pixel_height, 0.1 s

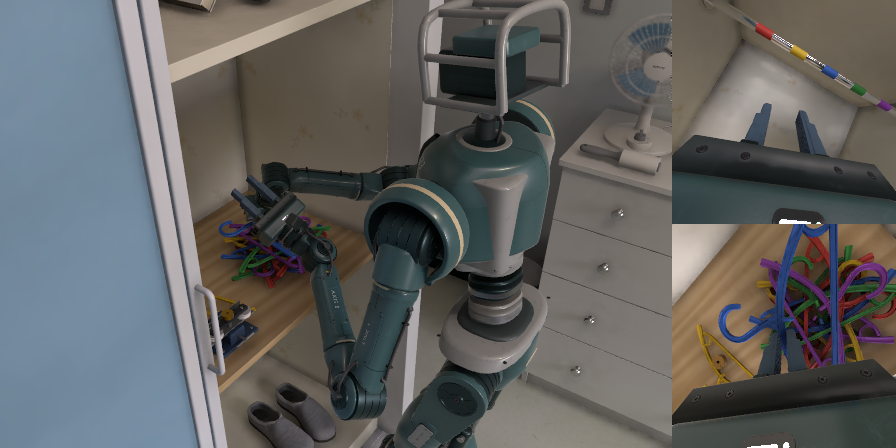R -206 947 1418, -28 88 38, 89 9 44, 10. L -196 698 1187, -73 -53 42, 62 -26 74, 36. Base. Camera 1084, -1 55 83, 100 1 0

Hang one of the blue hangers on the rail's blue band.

R248215180486501524490 L256210329521515475500 B500500500
